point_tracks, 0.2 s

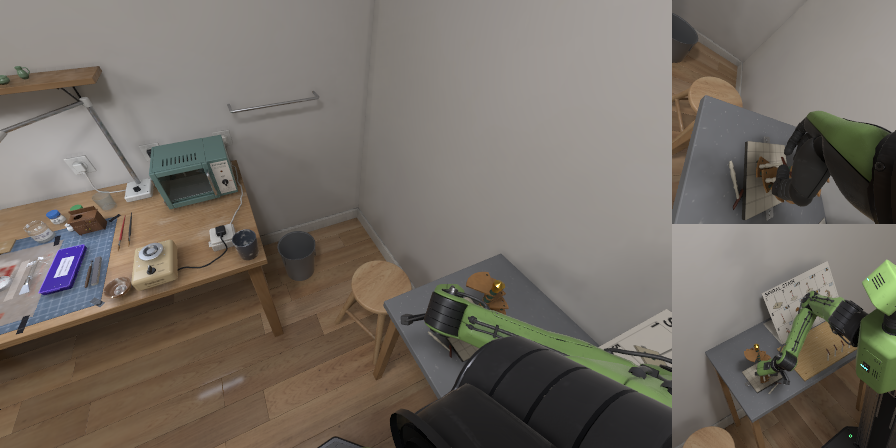R 288 234 694, 37 72 59, 25 -69 68, 8, tips 17 31 106, 18 64 108, 6 43 74, -10 40 66. Base. Head -29 46. Camera 797, 0 -70 -72
0: (441.0, 287.3, 0.623)
1: (447.6, 319.5, 0.684)
2: (447.2, 309.6, 0.703)
3: (0.017, 0.031, 0.106)
4: (0.018, 0.064, 0.108)
5: (0.006, 0.043, 0.074)
6: (-0.010, 0.040, 0.066)
base: (0.000, 0.000, 0.000)
head: (-0.499, 0.800)

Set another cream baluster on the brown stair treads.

0: (437.8, 293.2, 0.640)
1: (444.5, 324.2, 0.701)
2: (444.2, 314.2, 0.721)
5: (0.007, 0.043, 0.074)
